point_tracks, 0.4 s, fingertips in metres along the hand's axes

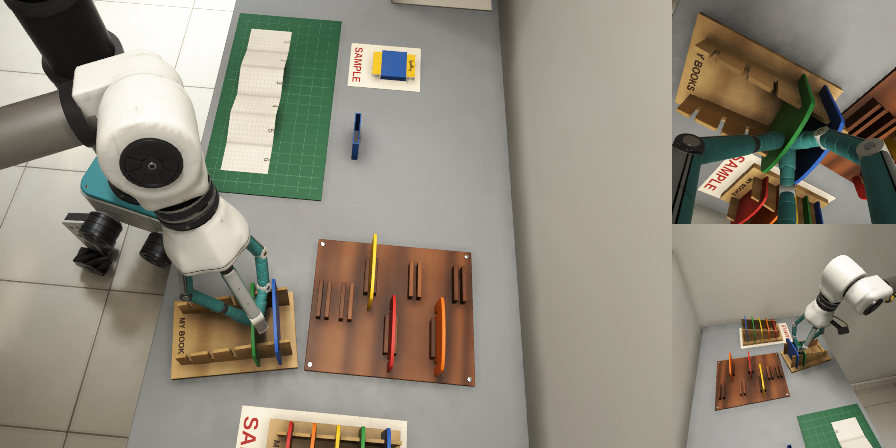R -103 117 641, 17 65 74, 98 -15 -10, 0, tips 0 -5 196, 4 5 197, -2 5 198. Base. Camera 698, 2 -44 -90
0: (219.2, 259.9, 0.552)
1: (244.1, 318.6, 0.642)
2: (259.8, 316.5, 0.640)
3 thumb: (0.000, -0.005, 0.196)
4 index: (0.004, 0.005, 0.197)
5 middle: (-0.002, 0.005, 0.198)
base: (0.000, 0.000, 0.000)

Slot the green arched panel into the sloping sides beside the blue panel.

0: (219.6, 262.0, 0.554)
1: (244.0, 320.0, 0.645)
2: (259.6, 317.9, 0.643)
3 thumb: (0.000, -0.006, 0.196)
4 index: (0.005, 0.005, 0.197)
5 middle: (-0.003, 0.005, 0.199)
